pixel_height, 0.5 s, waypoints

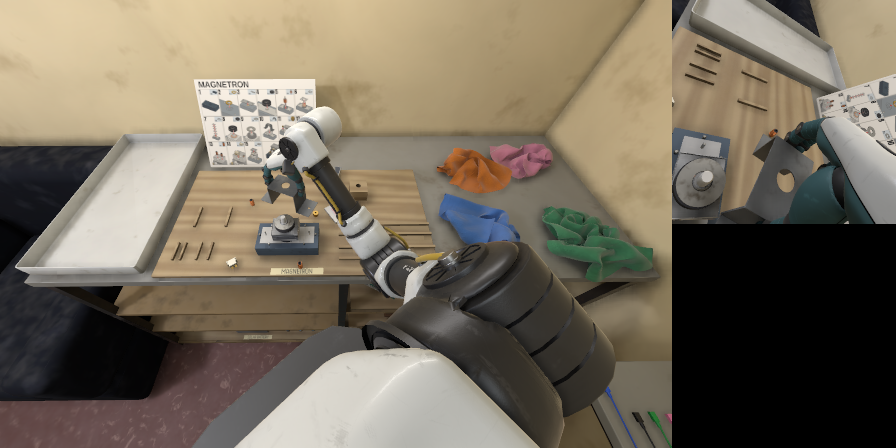R -134 494 490, 0 100 1, -92 0 40, 76, tips 16 3 124, 24 93 125, 6 93 125, -10 42 57, -22 41 51. Base. Head -41 53. Camera 677, 0 80 60, 100 0 0

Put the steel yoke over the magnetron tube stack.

R278198202499458500485t501522499i499489501m500490499r500500500l500500500 B500500500 E500500
